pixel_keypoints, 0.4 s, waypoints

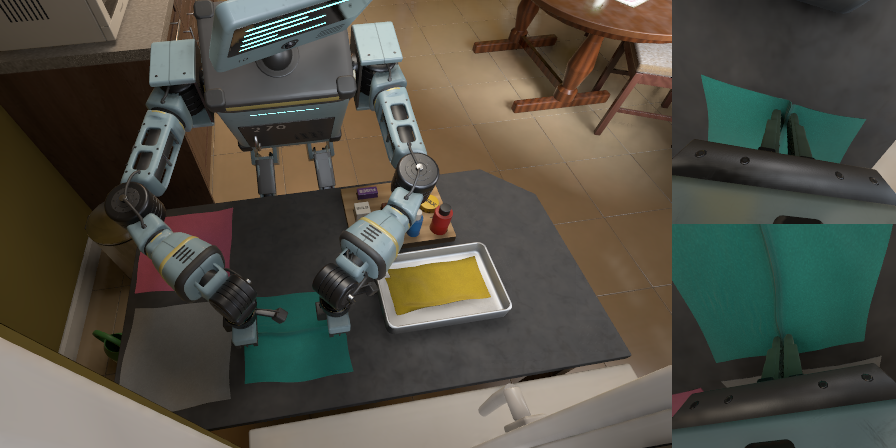R -200 268 932, 1 58 81, 15 80 -58, 3. L 2 246 944, 2 59 81, 15 80 -58, 11. Base. Camera 925, -1 -58 -81

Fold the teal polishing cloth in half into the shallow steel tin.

R407635502417656504417673499 L499618501501655503499641499 B500500500
